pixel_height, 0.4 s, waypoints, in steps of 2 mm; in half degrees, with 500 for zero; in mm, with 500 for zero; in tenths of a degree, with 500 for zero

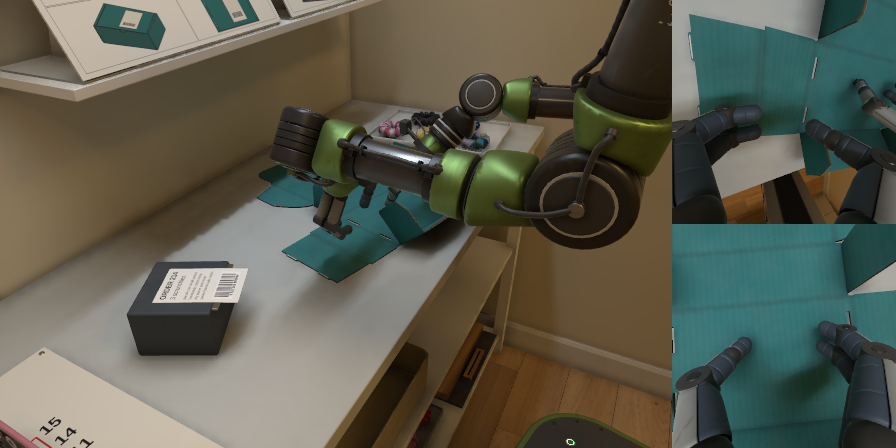R 120 486 939, -32 86 40, 71 -6 70, 72, tips 0 -45 146, 12 45 147, -12 44 147. L 13 447 770, 10 94 31, 64 -30 70, 43, tips 0 30 130, 12 -30 130, -12 -30 131. Base. Camera 1289, -2 51 86, 100 4 0

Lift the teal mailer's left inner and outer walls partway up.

R407195396500499498504t500498501i500500500m500503501 L320253401495496500501t500500500i500500500m500499500 B500500500
